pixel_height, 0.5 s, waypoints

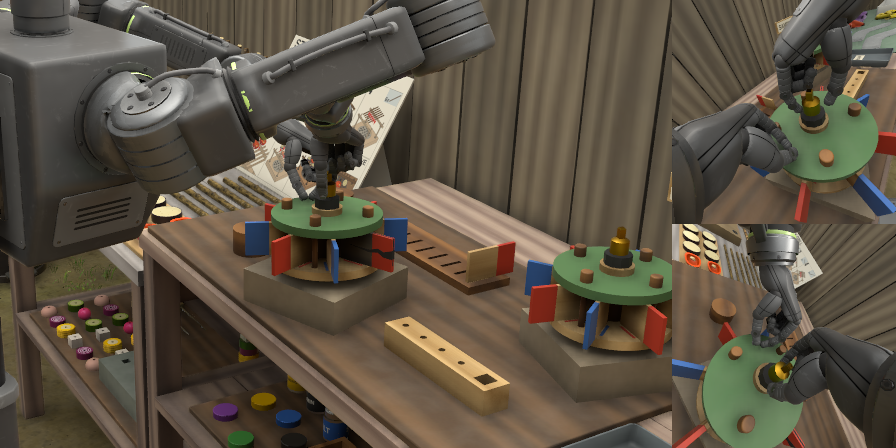R 4 518 1497, 0 100 -1, 27 1 96, 17, tips 13 19 104, 13 60 106, 6 36 62, -8 33 55, -18 32 49. L -24 551 1553, 1 91 -42, -100 1 -1, 0, tips 17 -32 103, 14 -45 103, 6 -37 60, -8 -34 54, -18 -33 48. Base. Camera 705, 1 36 93, 100 -3 0

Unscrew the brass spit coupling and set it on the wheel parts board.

R327184187501580499499t500500500i500500500m499500500r500500500l500500500 L307199145500500501506t496506502i498492503r500500500l500500500 B500500500
